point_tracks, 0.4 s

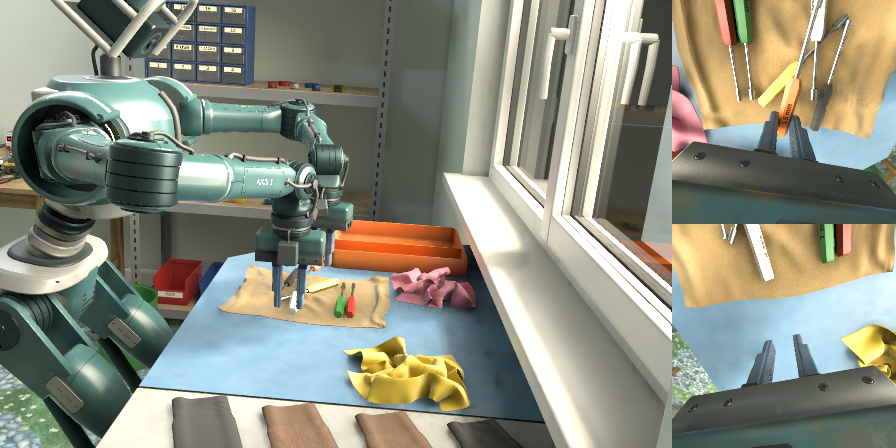R -80 128 1114, -5 96 29, 100 7 -6, 27. L -30 72 1361, -5 96 28, -96 -13 26, 17. Base. Camera 1242, 6 -96 -28
0: (290.3, 231.3, 1.080)
1: (274.4, 297.6, 1.115)
2: (301.6, 299.8, 1.113)
10: (323.4, 201.9, 1.327)
11: (312.4, 256.5, 1.366)
12: (329.2, 259.1, 1.356)
base: (0.000, 0.000, 0.000)

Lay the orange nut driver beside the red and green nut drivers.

0: (290.3, 231.4, 1.080)
1: (274.4, 297.7, 1.115)
2: (301.6, 299.9, 1.113)
10: (340.5, 205.2, 1.306)
11: (332.6, 260.9, 1.345)
12: (342.2, 261.9, 1.342)
